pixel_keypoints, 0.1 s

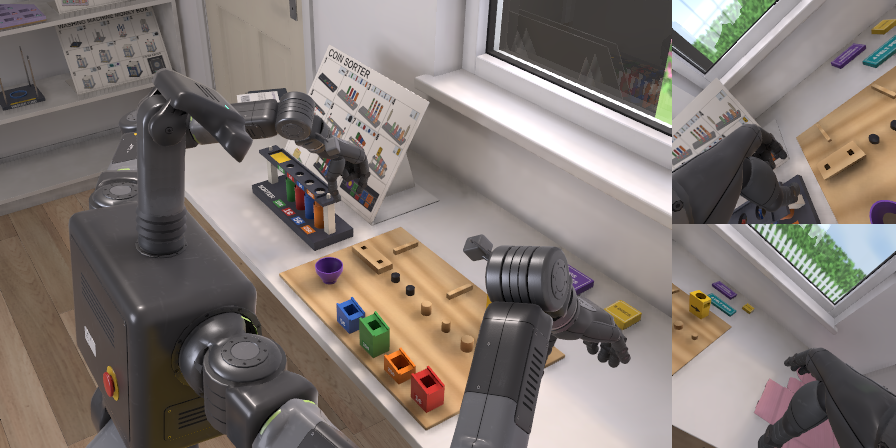R 290 181 1004, 3 84 55, 85 -31 43, 96, tips 15 -12 123, 21 106 124, 4 106 125, -13 107 122, -28 104 102. L 26 -66 1628, 3 83 55, -85 31 -43, 23, tips 15 -20 124, 15 -73 125, 6 -43 74, -10 -40 66, -21 -39 60. Base. Camera 985, -3 -83 -55

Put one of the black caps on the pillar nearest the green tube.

R739599500 L529394477520478477540467479t499500500i500501500m500500500r501500500l501500500 B500500500
